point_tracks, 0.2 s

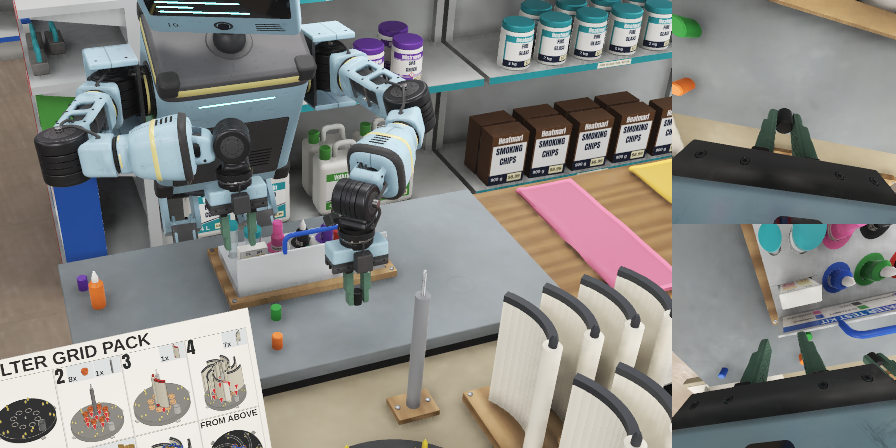R -188 33 1757, 3 90 44, 94 -18 30, 38. L 41 139 1735, 2 89 47, 94 -18 30, 20. Base. Camera 1142, 2 -83 -55
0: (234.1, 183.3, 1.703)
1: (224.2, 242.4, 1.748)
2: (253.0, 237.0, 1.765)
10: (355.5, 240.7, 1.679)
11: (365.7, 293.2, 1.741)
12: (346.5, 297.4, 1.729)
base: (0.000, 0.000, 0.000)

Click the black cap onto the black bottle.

0: (218.8, 197.7, 1.664)
1: (208.8, 256.9, 1.712)
2: (238.4, 251.2, 1.729)
10: (346.9, 213.6, 1.688)
11: (355.8, 267.0, 1.749)
12: (339.6, 270.3, 1.739)
